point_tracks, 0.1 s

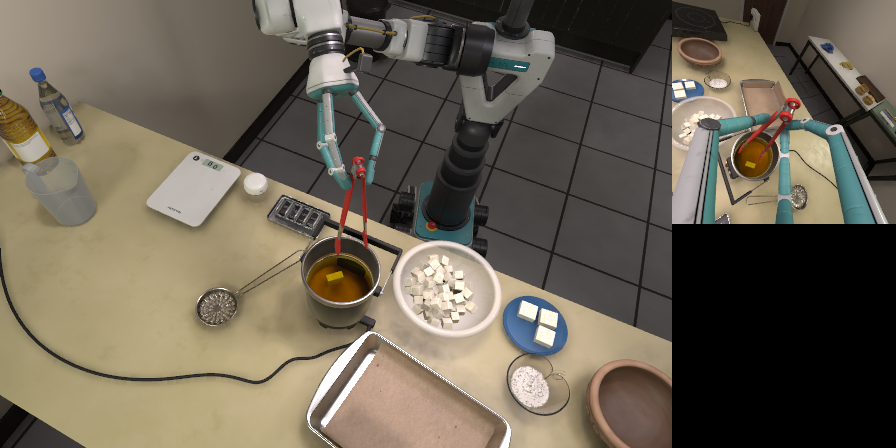R 22 -69 792, 17 98 7, -97 18 -17, 15, tips 0 -30 199, 5 3 199, -4 4 199. Base. Camera 1040, 3 -57 -82
0: (335.4, 108.1, 0.784)
1: (358.2, 179.1, 0.795)
2: (338.0, 182.7, 0.790)
3: (0.000, -0.030, 0.199)
4: (0.005, 0.003, 0.199)
5: (-0.004, 0.004, 0.199)
base: (0.000, 0.000, 0.000)

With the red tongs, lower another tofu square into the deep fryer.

0: (374.7, 115.4, 0.779)
1: (387.3, 188.9, 0.787)
2: (375.3, 190.0, 0.785)
3: (0.000, -0.022, 0.197)
4: (-0.003, -0.002, 0.195)
5: (0.005, -0.003, 0.194)
